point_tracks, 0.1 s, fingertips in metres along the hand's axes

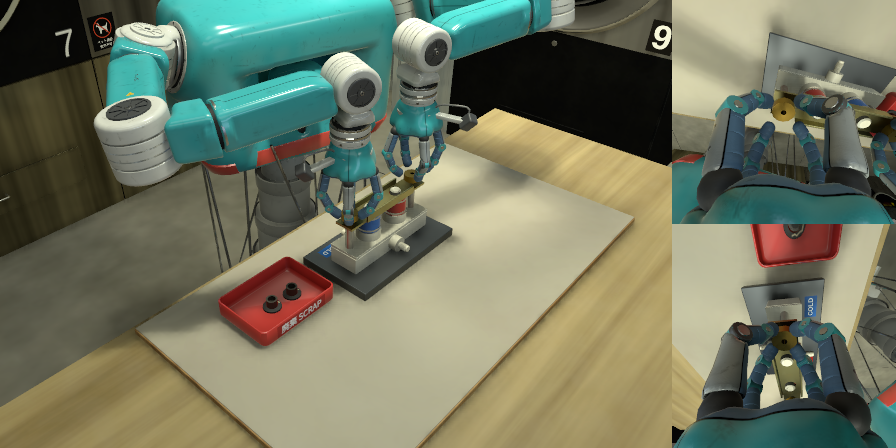R 21 -19 992, 1 81 58, 7 -58 81, 23, tips 0 -17 123, 18 0 123, 0 19 123, -18 0 123. L 131 -96 1081, 1 81 58, 27 56 -78, 35, tips 0 24 123, 24 0 123, 0 -24 123, -24 0 123. Base. Camera 1477, -1 -81 -58
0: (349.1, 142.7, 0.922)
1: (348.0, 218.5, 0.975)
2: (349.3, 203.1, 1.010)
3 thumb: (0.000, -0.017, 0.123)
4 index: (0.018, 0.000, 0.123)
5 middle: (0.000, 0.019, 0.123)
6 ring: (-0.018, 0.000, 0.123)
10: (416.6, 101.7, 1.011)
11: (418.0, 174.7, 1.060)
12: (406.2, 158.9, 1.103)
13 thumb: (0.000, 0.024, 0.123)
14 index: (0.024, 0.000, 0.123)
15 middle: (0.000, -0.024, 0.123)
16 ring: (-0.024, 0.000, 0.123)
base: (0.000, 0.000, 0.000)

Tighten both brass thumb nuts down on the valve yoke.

0: (349.3, 142.1, 0.922)
1: (344.1, 214.4, 0.983)
2: (353.3, 205.9, 1.002)
3 thumb: (0.000, -0.010, 0.120)
4 index: (0.008, 0.000, 0.119)
5 middle: (0.000, 0.009, 0.119)
6 ring: (-0.009, 0.000, 0.119)
10: (416.4, 106.4, 1.016)
11: (423.0, 176.2, 1.072)
12: (400.8, 165.4, 1.102)
13 thumb: (0.000, 0.020, 0.123)
14 index: (0.019, 0.000, 0.123)
15 middle: (0.000, -0.021, 0.123)
16 ring: (-0.020, 0.000, 0.123)
